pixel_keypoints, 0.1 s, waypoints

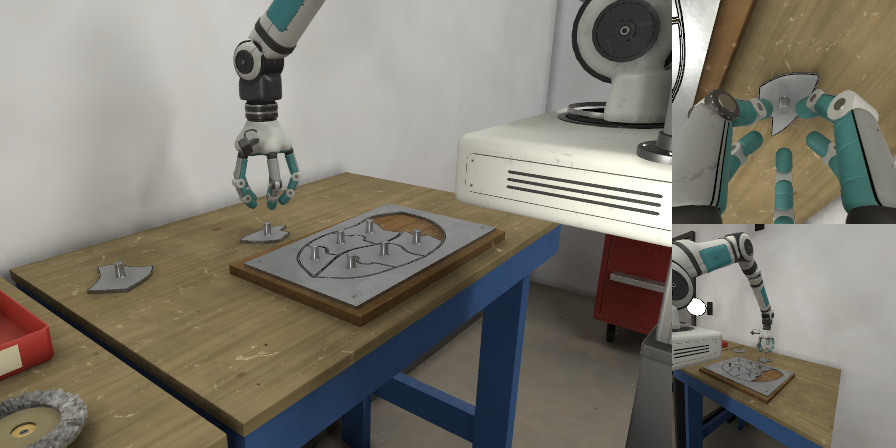R -134 -50 1073, 1 95 32, -43 -29 85, 46, tips 0 -31 147, 30 -10 146, 19 25 146, -18 25 147, -29 -9 147. Base. Camera 380, -1 -95 -32

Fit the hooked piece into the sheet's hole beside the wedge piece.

R427397513435494518426482507t500508500i495501500m496495500r504495500l508503500 B500500500
